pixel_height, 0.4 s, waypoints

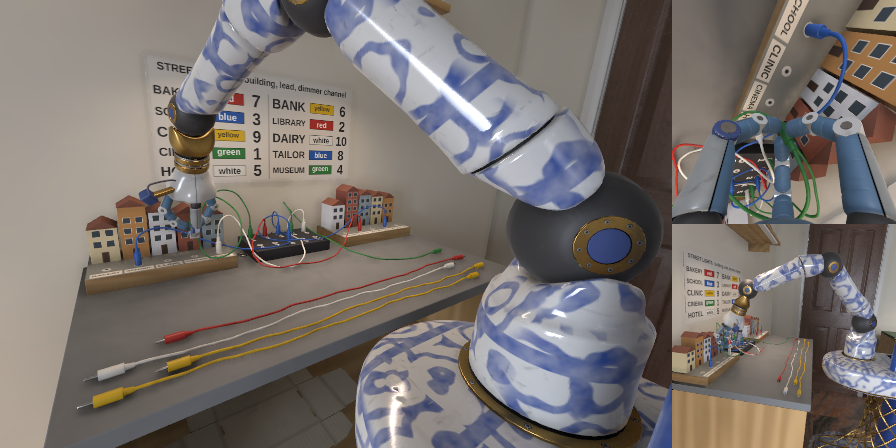R -302 188 637, -22 92 33, -51 -39 76, 8, tips 0 -11 140, 11 4 132, -12 4 132. Base. Camera 279, 1 25 97, 100 -4 0

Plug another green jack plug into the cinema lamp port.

R191237072501498500492t500505497i484494487m516495488 B500500500
